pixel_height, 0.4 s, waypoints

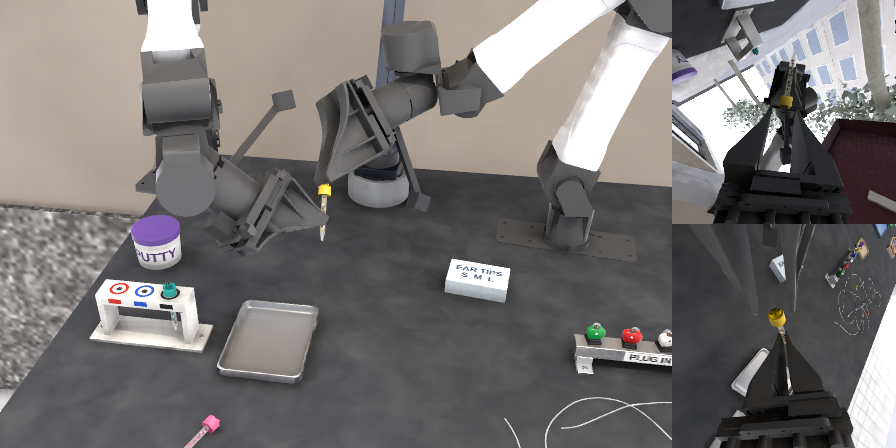R -23 460 736, 73 68 3, 56 -57 -60, 5. L -9 429 778, -76 12 -64, 45 -62 -64, 30. Camera 599, 0 54 84, 100 0 0

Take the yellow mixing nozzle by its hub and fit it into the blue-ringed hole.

R317216139500500500495 L327183164501502497500
